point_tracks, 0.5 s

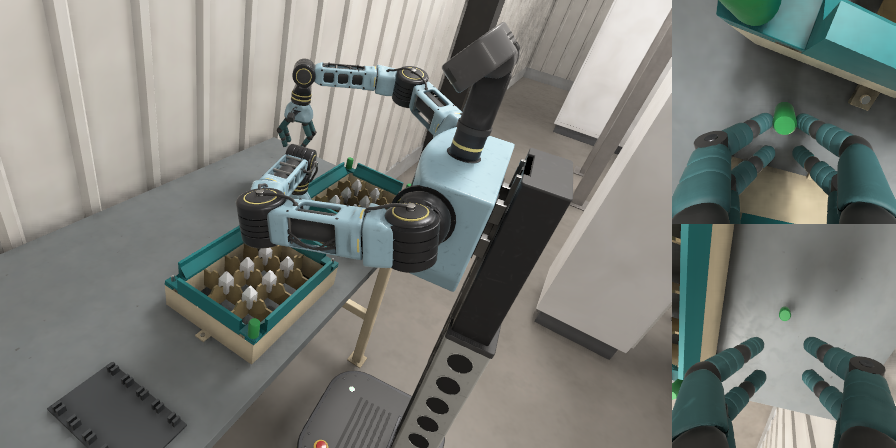R -129 -257 1380, -17 80 57, -96 -28 10, 36, tips 19 -26 131, 19 26 131, -19 27 131, -19 -26 131. L -125 18 1207, -17 80 57, 96 27 -9, 20, tips 18 18 131, 19 -18 131, -19 -17 131, -19 17 131. Base. Camera 760, 17 -80 -57
0: (299.0, 105.4, 1.312)
1: (302.7, 144.0, 1.378)
2: (285.8, 139.4, 1.383)
3: (0.019, -0.026, 0.131)
4: (0.019, 0.026, 0.131)
5: (-0.019, 0.027, 0.131)
6: (-0.019, -0.026, 0.131)
10: (294.7, 192.9, 1.138)
11: (296.5, 231.4, 1.205)
12: (282.9, 227.5, 1.209)
13: (0.018, 0.018, 0.131)
14: (0.019, -0.018, 0.131)
15: (-0.019, -0.017, 0.131)
16: (-0.019, 0.017, 0.131)
base: (0.000, 0.000, 0.000)

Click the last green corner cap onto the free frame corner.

4: (0.019, 0.026, 0.130)
10: (296.6, 179.2, 1.113)
11: (295.0, 218.3, 1.181)
12: (287.8, 216.3, 1.183)
13: (0.018, -0.010, 0.117)
14: (0.019, 0.023, 0.107)
15: (-0.019, 0.020, 0.109)
16: (-0.019, -0.021, 0.109)
